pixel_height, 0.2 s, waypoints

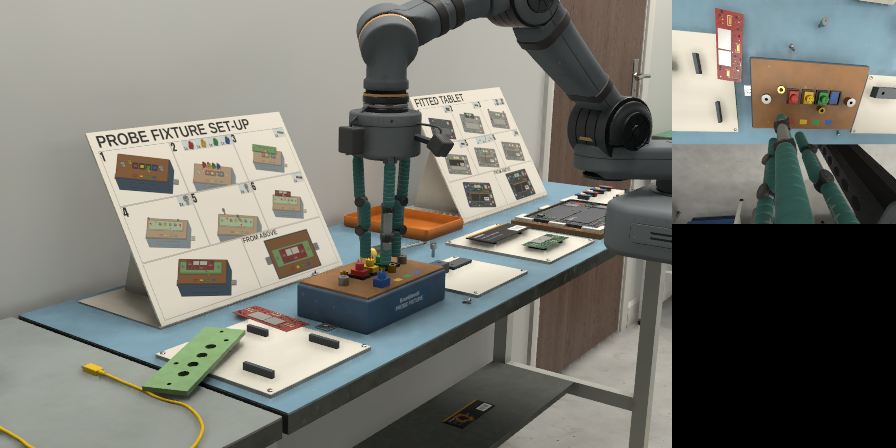R 70 320 1214, 0 100 0, -14 0 99, 34. Base. Camera 429, 0 23 97, 100 -1 0

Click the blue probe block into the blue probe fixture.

R382260093500507500487 B500500500
